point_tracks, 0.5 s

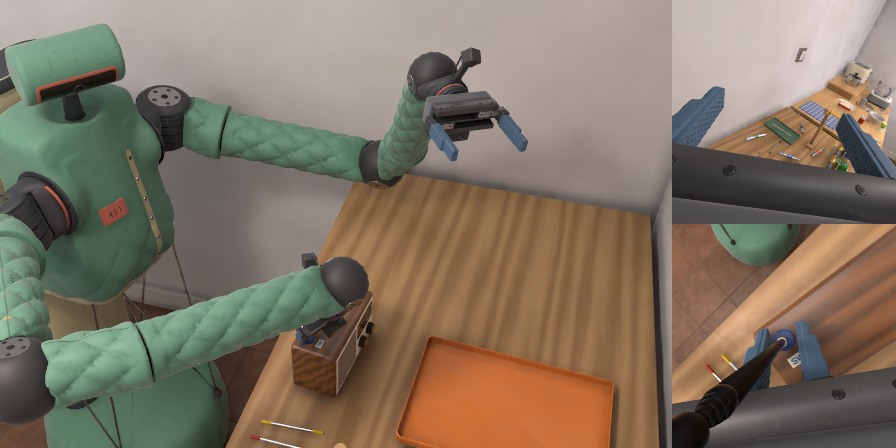R -51 200 1383, -30 49 82, 74 -42 52, 25. L 234 -120 1149, 31 66 -69, -95 15 -29, 110. Base. Camera 1171, 0 -77 -63
0: (326.1, 304.1, 1.285)
1: (298.5, 335.8, 1.372)
2: (316.6, 324.0, 1.395)
10: (453.0, 103.9, 1.232)
11: (447.9, 150.9, 1.130)
12: (522.1, 141.0, 1.168)
base: (0.000, 0.000, 0.000)

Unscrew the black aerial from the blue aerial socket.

0: (296.9, 309.4, 1.275)
1: (295.8, 327.8, 1.387)
2: (318.6, 332.6, 1.378)
10: (452.6, 103.8, 1.231)
11: (447.5, 150.8, 1.130)
12: (521.7, 141.1, 1.167)
